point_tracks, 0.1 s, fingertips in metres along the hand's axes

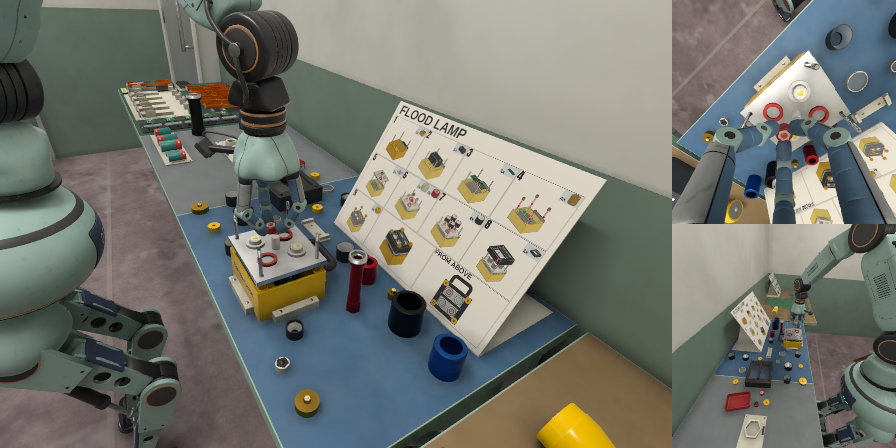R -102 -1 579, -4 84 54, 64 -40 66, 15, tips 0 -15 146, 13 7 147, -14 8 146. Base. Camera 459, 5 -84 -53
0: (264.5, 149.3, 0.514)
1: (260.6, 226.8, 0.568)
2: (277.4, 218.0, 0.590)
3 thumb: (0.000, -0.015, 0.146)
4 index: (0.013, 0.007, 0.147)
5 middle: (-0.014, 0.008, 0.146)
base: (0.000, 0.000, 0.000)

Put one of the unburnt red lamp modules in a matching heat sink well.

0: (260.9, 162.5, 0.507)
1: (260.7, 238.0, 0.565)
2: (270.6, 232.6, 0.578)
3 thumb: (0.000, -0.006, 0.142)
4 index: (0.001, 0.000, 0.140)
5 middle: (-0.002, 0.002, 0.139)
